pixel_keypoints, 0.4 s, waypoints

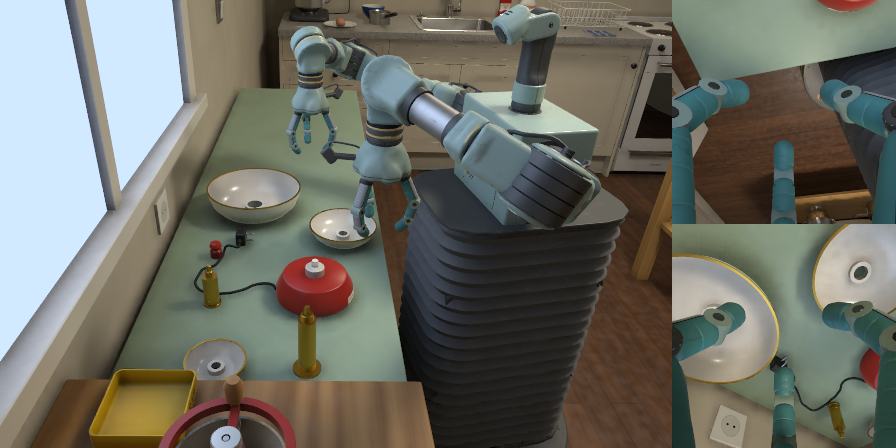R -64 -200 1387, -2 87 50, 21 49 -85, 64, tips 0 -40 147, 35 20 147, -35 20 147. L 73 -5 959, -2 87 50, -34 -48 81, 60, tips 0 38 147, 33 -19 147, -32 -19 147. Base. Camera 733, 3 -87 -50

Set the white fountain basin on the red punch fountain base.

R477308500473368502480389497i500500500m500500500 L550396499536475502555510497t500501500i500500500m500500500 B516499512
